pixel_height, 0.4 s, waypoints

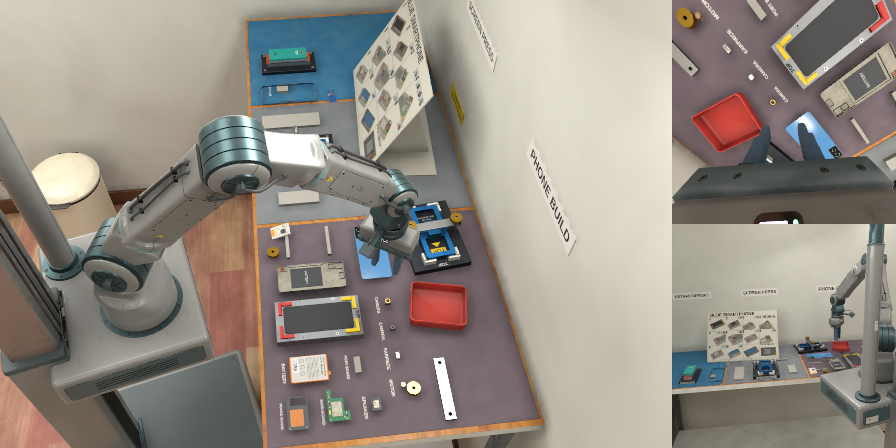R 110 1126 787, 0 100 -1, -88 0 47, 39. Base. Camera 1238, 0 78 62, 100 0 0

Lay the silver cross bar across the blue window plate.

R422321110500462500500 B500500500
